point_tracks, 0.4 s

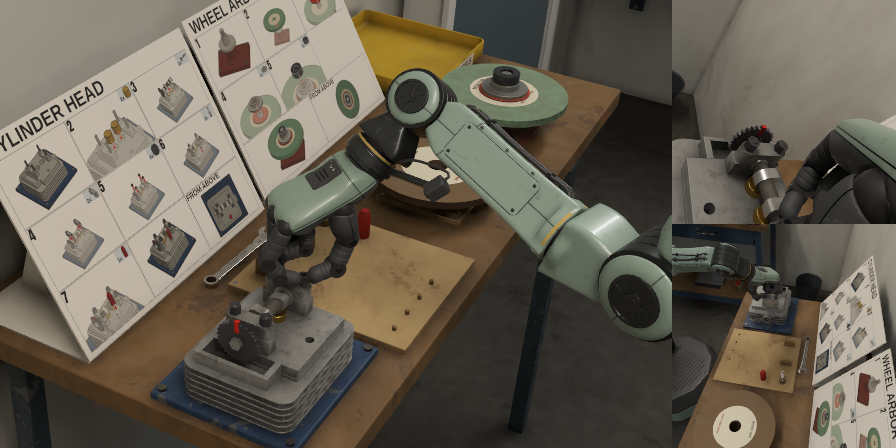R -44 71 1356, -15 84 51, -93 5 -36, 3, tips 22 39 128, 25 68 131, 8 54 77, -13 52 68. Camera 918, 5 -84 -55
0: (313.2, 196.7, 1.294)
1: (307.6, 281.0, 1.360)
2: (290.1, 282.3, 1.352)
3: (0.022, 0.039, 0.128)
4: (0.025, 0.068, 0.131)
5: (0.008, 0.054, 0.077)
6: (-0.013, 0.052, 0.068)

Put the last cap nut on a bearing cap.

0: (311.6, 195.7, 1.295)
1: (309.6, 279.4, 1.362)
2: (289.0, 282.1, 1.351)
3: (0.023, 0.035, 0.128)
4: (0.025, 0.072, 0.131)
